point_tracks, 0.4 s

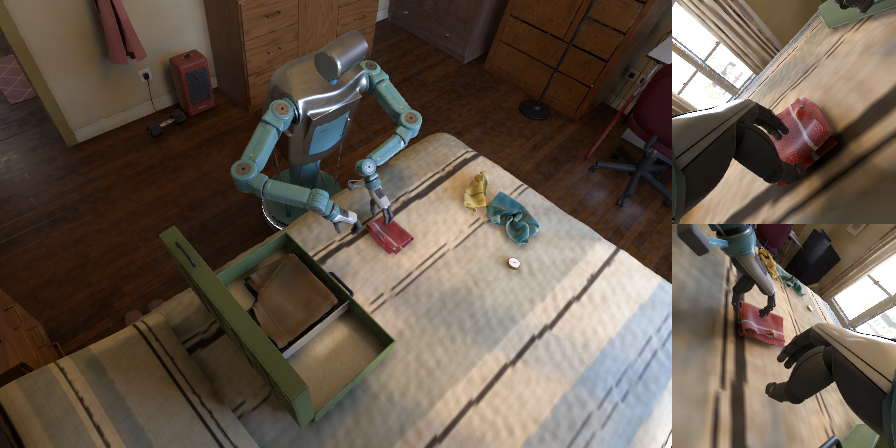R 39 24 1616, -1 61 79, 100 -5 4, 36, tips 15 21 124, 21 72 125, 4 72 125. L 183 -26 1763, 5 72 69, -65 -51 57, 54, tips 15 -12 124, 21 -81 125, 4 -82 125. Base. Camera 1409, 7 -61 -79
0: (346.1, 209.4, 1.521)
1: (337.9, 229.7, 1.615)
2: (352.6, 229.0, 1.617)
3: (0.015, 0.021, 0.124)
4: (0.021, 0.072, 0.125)
5: (0.004, 0.072, 0.125)
10: (379.7, 194.8, 1.679)
11: (372.7, 212.4, 1.784)
12: (385.2, 221.3, 1.742)
13: (0.015, -0.012, 0.124)
14: (0.021, -0.081, 0.125)
15: (0.004, -0.082, 0.125)
base: (0.000, 0.000, 0.000)

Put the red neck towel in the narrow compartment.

0: (346.1, 209.4, 1.521)
1: (338.0, 229.7, 1.615)
2: (352.6, 229.0, 1.618)
4: (0.021, 0.073, 0.125)
10: (378.8, 197.7, 1.694)
11: (372.0, 215.1, 1.798)
12: (384.4, 224.0, 1.756)
13: (0.015, -0.013, 0.124)
15: (0.004, -0.081, 0.125)
